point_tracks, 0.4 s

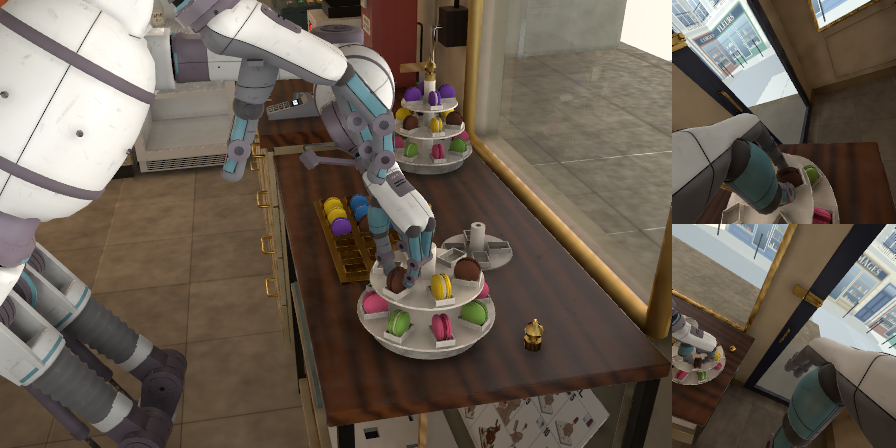R -32 -62 669, 3 88 47, 100 -4 1, 119, tips 21 -14 152, 30 130 154, 6 130 155. L 102 75 1044, 4 88 47, -69 -32 65, 9, tips 21 -37 153, 24 -77 155, 9 -55 81. Base. Camera 1563, -4 -88 -47
0: (296.4, 41.6, 0.612)
1: (234.0, 164.4, 0.668)
2: (371.9, 159.1, 0.670)
3: (0.021, -0.014, 0.152)
4: (0.030, 0.130, 0.154)
5: (0.006, 0.130, 0.155)
10: (400.3, 202.3, 0.987)
11: (392.7, 267.2, 1.053)
12: (406.5, 273.8, 1.035)
13: (0.021, -0.037, 0.153)
14: (0.024, -0.077, 0.155)
15: (0.009, -0.055, 0.081)
base: (0.000, 0.000, 0.000)

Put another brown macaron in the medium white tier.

0: (295.9, 41.5, 0.611)
1: (233.6, 164.3, 0.667)
2: (371.5, 159.0, 0.669)
10: (400.1, 202.1, 0.987)
11: (393.0, 267.2, 1.052)
12: (405.9, 273.5, 1.035)
13: (0.020, -0.037, 0.153)
14: (0.024, -0.076, 0.155)
15: (0.008, -0.055, 0.082)
